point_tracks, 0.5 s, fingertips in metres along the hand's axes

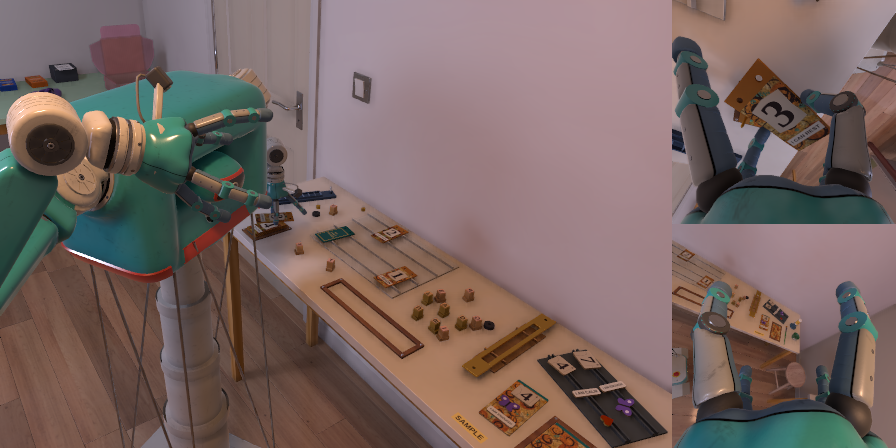R -115 -68 664, 80 10 59, 43 59 -68, 126, tips 0 -73 123, 72 0 123, 0 72 123, -72 0 123. L -189 -24 1678, -5 87 49, 21 49 -85, 52, tips 0 32 123, 92 0 112, 0 -33 123, -91 0 113. Base. Camera 898, 5 -87 -50
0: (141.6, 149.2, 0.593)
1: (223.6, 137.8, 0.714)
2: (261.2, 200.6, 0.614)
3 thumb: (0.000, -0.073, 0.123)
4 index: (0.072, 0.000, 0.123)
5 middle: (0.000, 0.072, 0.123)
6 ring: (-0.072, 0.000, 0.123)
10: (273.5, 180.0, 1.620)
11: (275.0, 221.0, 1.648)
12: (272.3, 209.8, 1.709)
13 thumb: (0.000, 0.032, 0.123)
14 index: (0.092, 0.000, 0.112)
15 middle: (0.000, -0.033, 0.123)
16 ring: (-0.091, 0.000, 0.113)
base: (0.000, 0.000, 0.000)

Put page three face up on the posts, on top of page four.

0: (141.7, 149.3, 0.593)
1: (223.6, 137.9, 0.714)
2: (261.4, 200.7, 0.614)
10: (258.9, 179.1, 1.641)
11: (264.1, 217.8, 1.681)
12: (254.8, 210.2, 1.720)
13 thumb: (0.000, 0.031, 0.122)
15 middle: (0.000, -0.030, 0.122)
16 ring: (-0.090, 0.000, 0.112)
